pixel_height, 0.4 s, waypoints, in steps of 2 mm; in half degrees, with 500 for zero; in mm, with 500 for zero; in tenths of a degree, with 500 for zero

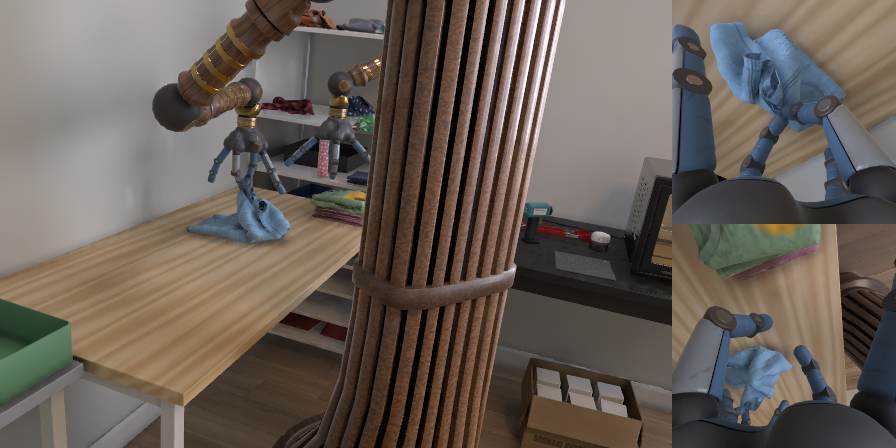R 29 448 1885, 0 100 -1, 8 -1 -100, 49, tips 0 -34 178, 145 0 158, 0 35 179, -146 0 157. L -240 482 1751, 0 100 -1, -35 -1 -94, 0, tips 0 11 175, 128 0 172, -1 -6 172, -115 0 177. Base. Camera 1427, 3 32 95, 100 -9 0

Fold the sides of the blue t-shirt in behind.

R331171489500500500501t500500500i500500500m500500500r500500500 L233188461501501500500t500485490i502500499m501517487r499500500 B500500500
